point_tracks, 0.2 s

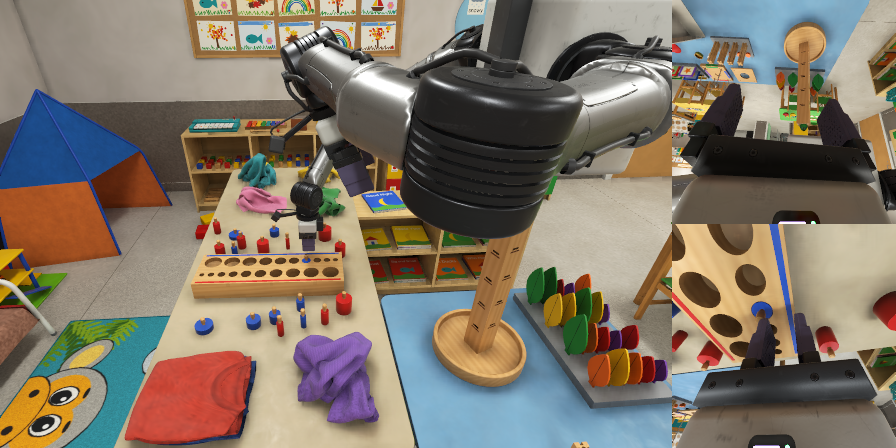R -87 64 1171, 0 86 52, -4 -52 86, 27. L 39 -83 583, 40 80 44, 10 -51 85, 94. Base. Camera 754, 0 -86 -51
0: (306.3, 210.3, 1.109)
1: (307.6, 247.4, 1.151)
2: (308.0, 239.2, 1.191)
10: (328.8, 98.7, 0.530)
11: (361.0, 157.7, 0.631)
12: (358.1, 186.0, 0.534)
base: (0.000, 0.000, 0.000)

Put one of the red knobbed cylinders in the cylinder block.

0: (310.8, 202.4, 1.147)
1: (311.9, 238.5, 1.189)
2: (312.2, 230.9, 1.229)
10: (328.8, 98.6, 0.530)
11: (361.0, 157.6, 0.631)
12: (358.1, 185.9, 0.534)
